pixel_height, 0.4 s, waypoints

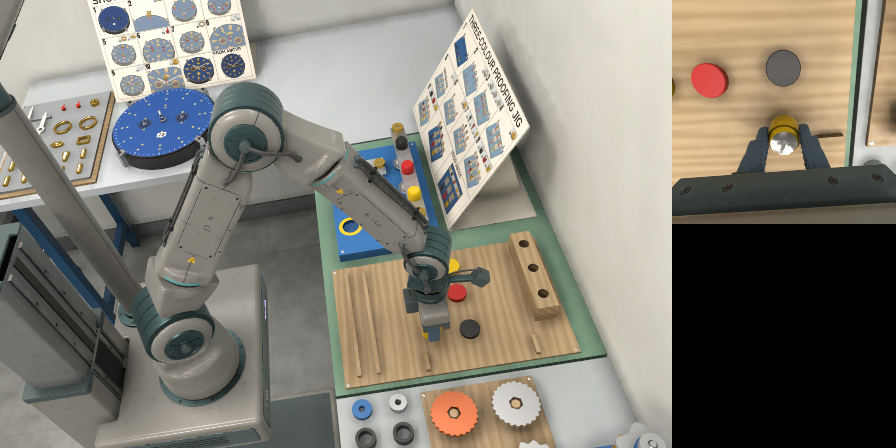R 35 1005 595, 0 100 0, 10 0 -100, 34. Base. Camera 1037, -11 75 65, 99 14 0

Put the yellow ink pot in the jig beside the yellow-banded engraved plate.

R389265062500500500490 B500500500
